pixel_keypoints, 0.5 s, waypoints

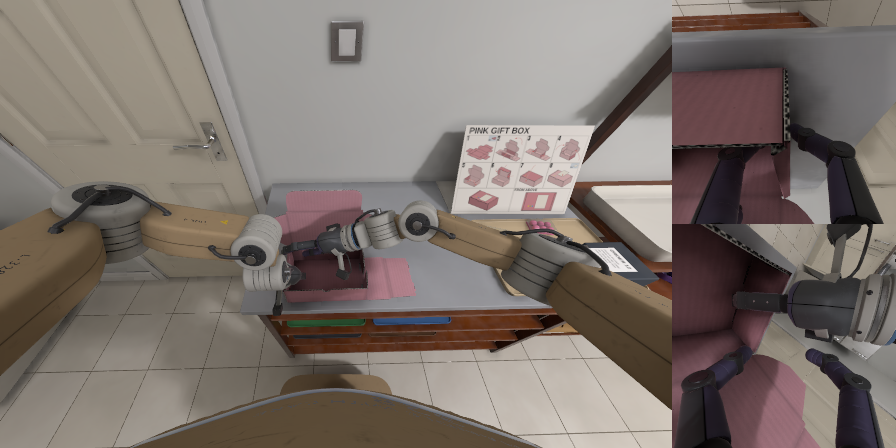R -102 72 569, -85 26 46, -51 -17 -84, 62, tips 0 -46 146, 0 33 147. L -131 152 640, -1 26 96, -100 3 -2, 4, tips 0 12 145, 0 -9 145. Base. Head 0 49. Camera 606, 0 -66 -75

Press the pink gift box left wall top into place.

R483528523451543497437535544t500518498i500483497 L444575499451578499457577499t500492496i500511496 B500501500
